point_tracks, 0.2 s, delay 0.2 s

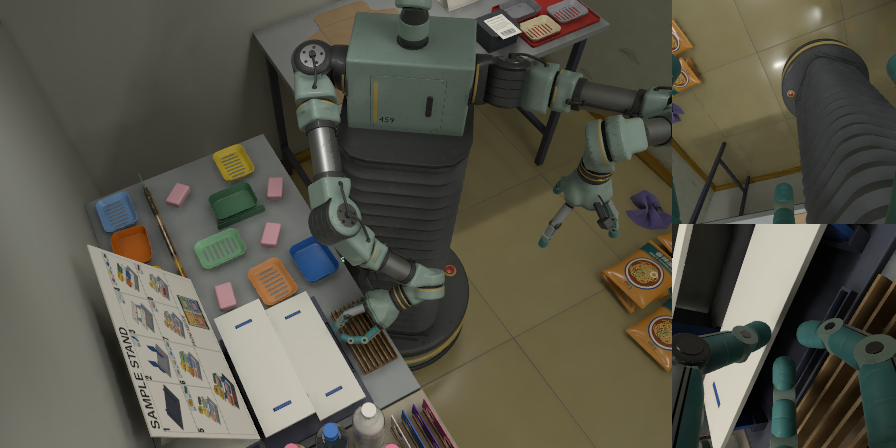R 13 252 1493, -84 48 23, 46 42 78, 22, tips 0 -19 147, 17 10 147, -16 10 146. L 480 -7 1259, 4 57 82, -79 52 -32, 142, tips 0 82 147, 71 -41 147, -71 -41 147. Base. Camera 1419, -4 -58 -82
0: (383.1, 305.0, 1.465)
1: (336.2, 325.0, 1.476)
2: (344.1, 330.1, 1.509)
3: (0.000, -0.019, 0.147)
4: (0.017, 0.010, 0.147)
5: (-0.016, 0.010, 0.146)
10: (587.7, 182.4, 1.161)
11: (543.3, 240.3, 1.233)
12: (596.8, 199.2, 1.285)
13: (0.000, 0.082, 0.147)
14: (0.071, -0.041, 0.147)
15: (-0.071, -0.041, 0.147)
base: (0.000, 0.000, 0.000)

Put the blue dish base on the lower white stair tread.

0: (369.9, 292.6, 1.442)
1: (329.4, 298.8, 1.515)
2: (341.6, 307.0, 1.534)
4: (0.017, 0.010, 0.146)
5: (-0.017, 0.010, 0.146)
10: (587.5, 182.3, 1.161)
11: (543.1, 240.3, 1.233)
12: (596.6, 199.2, 1.285)
